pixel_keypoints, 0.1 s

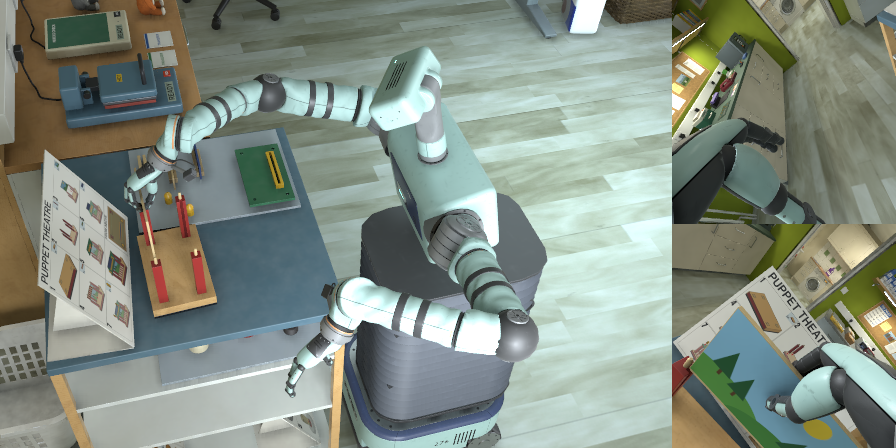R -432 -40 1782, -8 70 71, -92 21 -32, 0, tips 13 33 104, 17 46 105, 4 46 105. L -51 294 1545, -3 69 72, 76 -46 46, 81, tips 13 10 103, 18 -89 104, 3 -90 105. Base. Camera 1525, 3 -69 -72

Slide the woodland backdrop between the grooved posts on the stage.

R303415502312473501305475502t502510496i500493498m500496498 L473670500493703500453745500 B500500500
